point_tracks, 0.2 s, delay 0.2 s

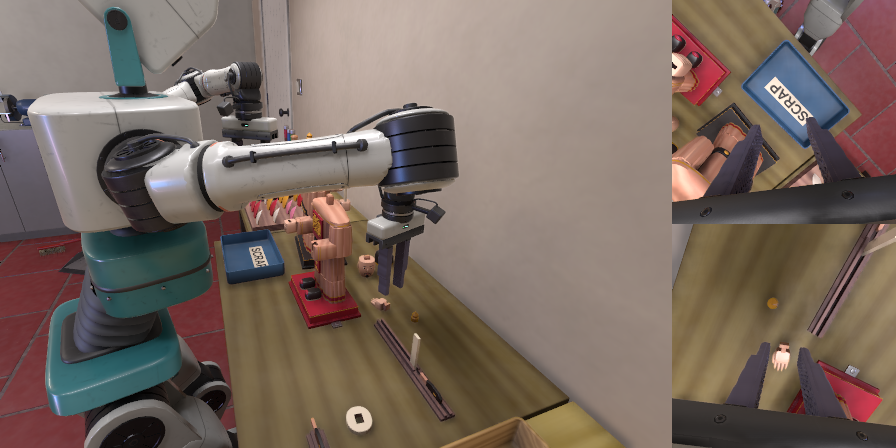R 123 136 785, -1 92 40, -78 24 -58, 36. L -214 -107 919, -2 91 41, -97 -12 23, 57. Base. Camera 518, 1 -91 -41
0: (394.5, 235.4, 0.737)
1: (398.5, 279.6, 0.802)
2: (381.4, 288.2, 0.769)
10: (249.6, 135.8, 0.870)
11: (240.1, 180.8, 0.928)
12: (266.9, 183.6, 0.910)
base: (0.000, 0.000, 0.000)

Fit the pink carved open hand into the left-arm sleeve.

0: (393.9, 242.4, 0.744)
1: (397.9, 285.6, 0.809)
2: (380.9, 294.3, 0.776)
10: (249.6, 135.6, 0.870)
11: (240.1, 180.7, 0.928)
12: (266.9, 183.5, 0.910)
